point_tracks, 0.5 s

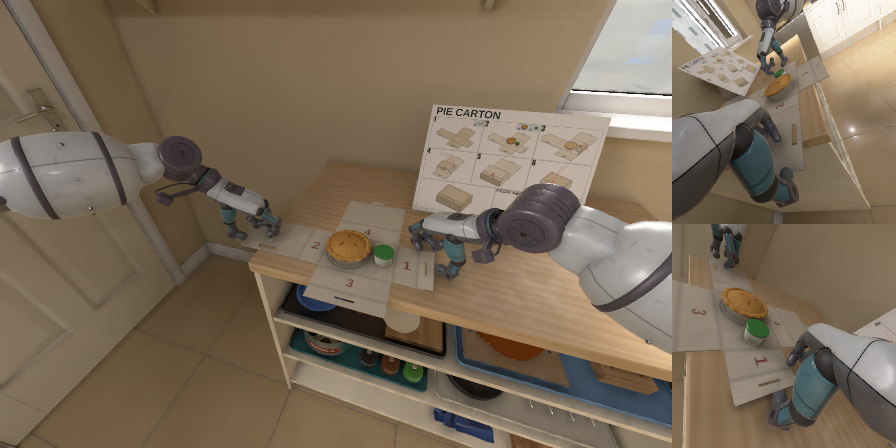R 221 84 605, -4 72 70, -49 -62 61, 31, tips 26 23 135, 24 94 137, 8 54 93. L -206 35 676, 10 77 63, -99 7 7, 31, tips 24 -23 136, 24 -94 137, 8 -55 93. Base. Head 25 38. Camera 452, 0 -78 -62
0: (445.8, 222.0, 0.521)
1: (436.2, 266.3, 0.590)
2: (421.0, 251.1, 0.621)
3: (0.026, 0.023, 0.135)
4: (0.024, 0.094, 0.137)
5: (0.008, 0.054, 0.093)
10: (241.5, 198.5, 0.600)
11: (247.5, 236.8, 0.678)
12: (266.2, 235.4, 0.674)
13: (0.024, -0.023, 0.136)
14: (0.024, -0.094, 0.137)
15: (0.008, -0.055, 0.093)
base: (0.000, 0.000, 0.000)
head: (0.436, 0.671)

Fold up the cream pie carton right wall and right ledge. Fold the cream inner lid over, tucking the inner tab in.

0: (438.2, 222.3, 0.531)
1: (431.5, 267.2, 0.595)
2: (416.4, 252.3, 0.628)
3: (0.023, 0.022, 0.136)
5: (0.009, 0.054, 0.093)
10: (241.5, 198.5, 0.600)
11: (247.6, 236.8, 0.678)
12: (265.9, 235.5, 0.674)
13: (0.024, -0.024, 0.135)
14: (0.024, -0.094, 0.138)
15: (0.008, -0.054, 0.093)
head: (0.433, 0.671)
